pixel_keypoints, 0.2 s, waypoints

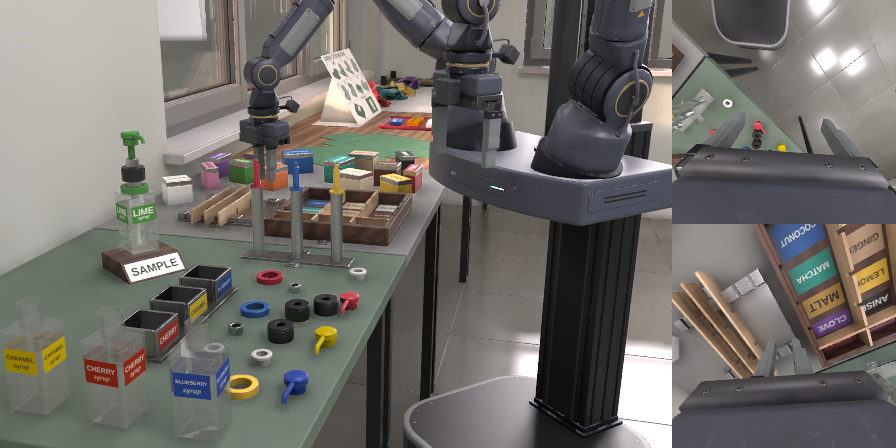R -157 -110 1690, 1 96 29, 78 18 -59, 22. L 195 -110 1161, 0 96 29, 49 26 -84, 110. Base. Camera 495, 0 -96 -29

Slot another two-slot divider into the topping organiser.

R411347519404423516420426522 L629274500 B500500500
